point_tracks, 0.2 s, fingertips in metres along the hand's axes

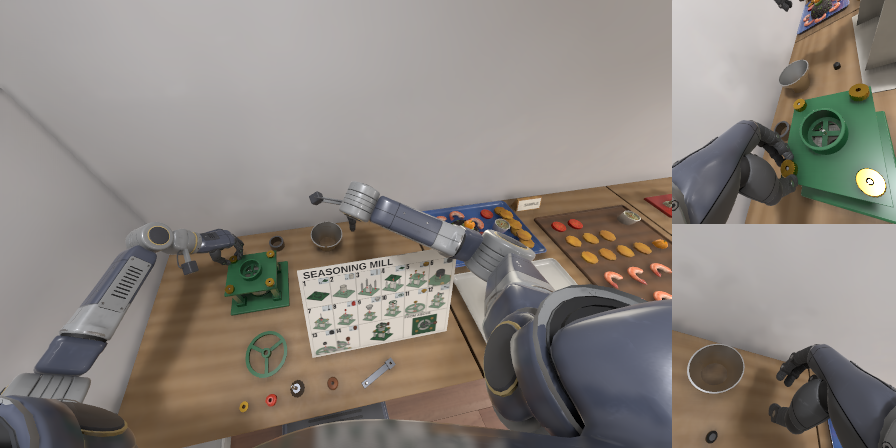R 55 -7 690, 0 62 79, 20 -77 60, 32, tips 15 23 124, 24 70 125, 6 70 126, -10 40 66, -21 39 59. L -328 109 710, 0 62 78, -71 55 -44, 17, tips 16 -30 124, 24 -62 126, 6 -62 125, -10 -41 57, -21 -40 52. Base. Camera 761, 0 -62 -79
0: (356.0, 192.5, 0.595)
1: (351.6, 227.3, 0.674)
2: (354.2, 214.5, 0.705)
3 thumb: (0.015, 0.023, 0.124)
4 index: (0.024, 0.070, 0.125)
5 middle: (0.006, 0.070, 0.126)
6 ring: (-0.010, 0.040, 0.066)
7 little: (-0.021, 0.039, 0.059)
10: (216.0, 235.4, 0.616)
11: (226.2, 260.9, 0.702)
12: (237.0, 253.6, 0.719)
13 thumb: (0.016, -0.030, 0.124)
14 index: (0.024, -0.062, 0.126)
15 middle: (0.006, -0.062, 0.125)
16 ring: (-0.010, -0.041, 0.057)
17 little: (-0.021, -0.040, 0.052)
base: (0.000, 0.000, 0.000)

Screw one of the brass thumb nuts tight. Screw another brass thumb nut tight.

0: (356.0, 192.5, 0.595)
1: (351.6, 227.3, 0.674)
2: (354.2, 214.6, 0.705)
4 index: (0.024, 0.071, 0.125)
10: (215.8, 235.3, 0.616)
11: (228.0, 258.4, 0.708)
12: (235.4, 256.2, 0.712)
13 thumb: (0.016, -0.046, 0.120)
14 index: (0.022, -0.053, 0.123)
15 middle: (0.006, -0.057, 0.123)
16 ring: (-0.010, -0.042, 0.056)
17 little: (-0.021, -0.041, 0.051)
